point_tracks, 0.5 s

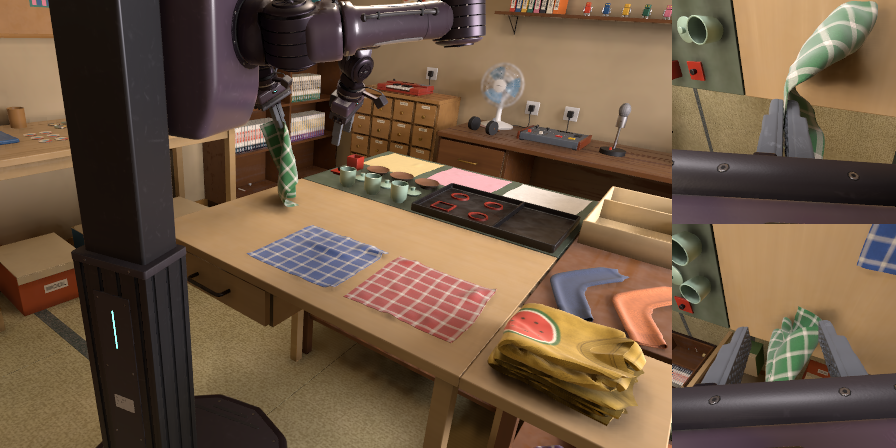R 15 -242 1309, -15 66 73, -44 62 -65, 60. L -166 -302 1454, 23 74 64, -67 59 -45, 2. Base. Camera 1332, 6 -92 -39
0: (348.4, 94.6, 1.221)
1: (346.9, 125.6, 1.335)
2: (334.0, 140.5, 1.283)
10: (266.9, 85.1, 1.377)
11: (276.8, 123.8, 1.449)
12: (282.2, 120.2, 1.459)
base: (0.000, 0.000, 0.000)

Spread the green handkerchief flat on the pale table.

0: (348.4, 94.8, 1.222)
1: (346.9, 125.8, 1.336)
2: (334.0, 140.6, 1.283)
10: (258.6, 70.8, 1.330)
11: (266.7, 111.4, 1.405)
12: (271.1, 108.0, 1.416)
